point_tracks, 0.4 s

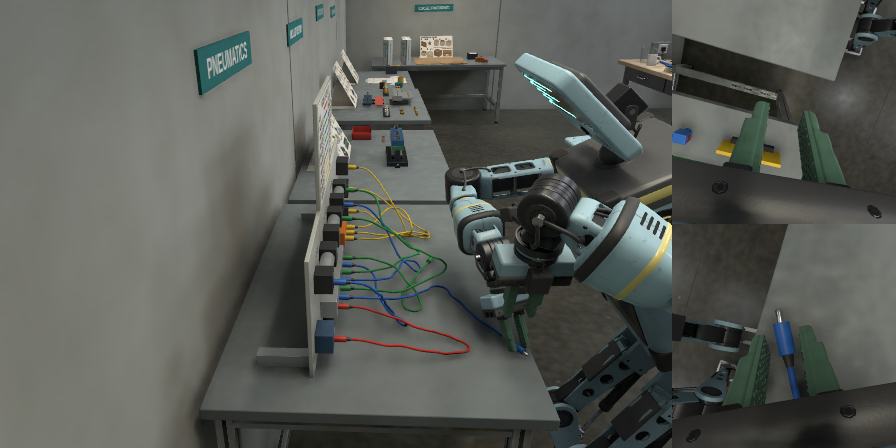R 410 270 1214, 23 97 -8, -91 18 -37, 26. L 298 137 875, 2 78 62, 100 -1 -1, 26. Base. Camera 761, -2 -91 -40
0: (503.7, 290.7, 1.223)
1: (525.0, 340.3, 1.222)
2: (508.9, 345.7, 1.205)
10: (534.3, 252.1, 0.800)
11: (532.8, 307.4, 0.875)
12: (504.3, 307.7, 0.875)
base: (0.000, 0.000, 0.000)

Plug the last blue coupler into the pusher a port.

0: (503.7, 291.1, 1.223)
1: (520.5, 342.1, 1.218)
2: (513.4, 344.5, 1.211)
10: (534.2, 252.3, 0.800)
11: (532.8, 307.6, 0.875)
12: (504.2, 307.9, 0.875)
